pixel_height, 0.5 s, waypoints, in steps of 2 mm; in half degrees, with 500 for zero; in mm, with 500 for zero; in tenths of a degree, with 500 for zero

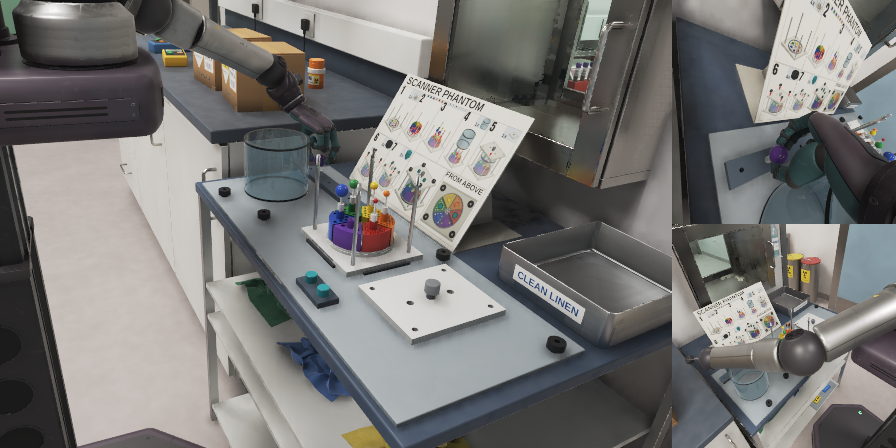R -12 467 1308, 6 100 -2, 95 -6 -29, 27, tips 15 24 124, 24 67 125, 6 66 126, -10 40 66, -21 39 60. Base. Camera 1317, 3 44 90, 100 -6 0

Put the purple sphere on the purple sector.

R319156425500500500483t501512498i499495499m500494498r500500497l501500497
